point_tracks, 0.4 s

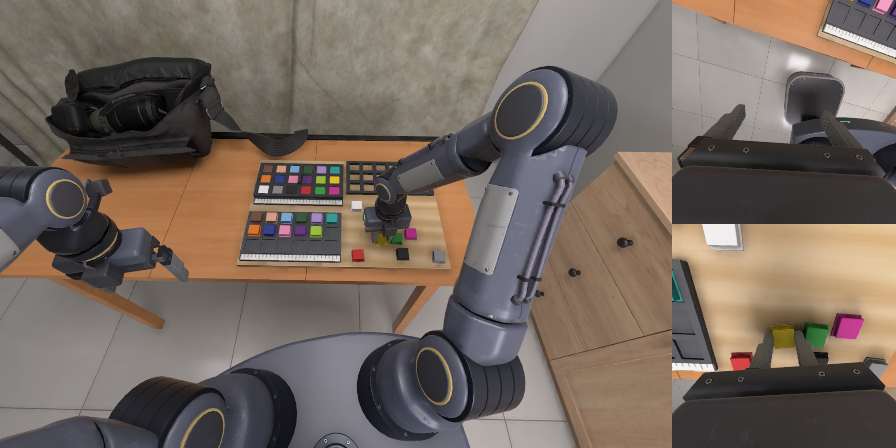R 127 38 799, 0 56 83, 99 -10 7, 31. L -327 96 494, 0 55 83, 99 -14 10, 110. Base. Camera 717, 0 -55 -83
0: (387.0, 211.3, 0.699)
1: (371.6, 237.6, 0.797)
2: (389.5, 235.7, 0.801)
10: (97.4, 244.4, 0.395)
11: (184.3, 272.7, 0.501)
12: (105.3, 284.8, 0.488)
base: (0.000, 0.000, 0.000)

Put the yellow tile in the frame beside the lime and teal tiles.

0: (387.1, 211.2, 0.699)
1: (377.0, 237.0, 0.798)
2: (384.1, 236.2, 0.800)
10: (97.2, 244.3, 0.394)
11: (184.2, 272.6, 0.500)
12: (105.2, 284.8, 0.488)
